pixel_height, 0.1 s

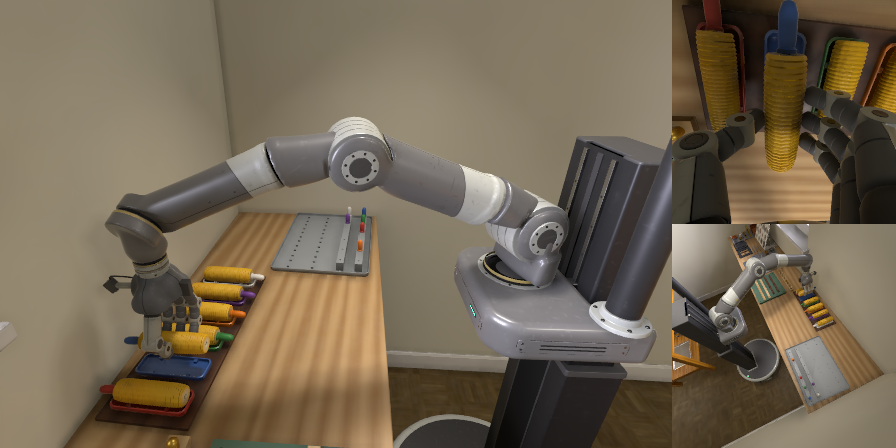R -341 557 606, 1 100 5, 7 -6 100, 38, tips 0 -33 176, 30 29 178, 0 29 178, -30 29 178. Base. Camera 660, 0 43 90, 100 -1 0

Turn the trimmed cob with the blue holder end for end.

R170342088500504501485t500510497i500496499m500495499r500495499 B500500500
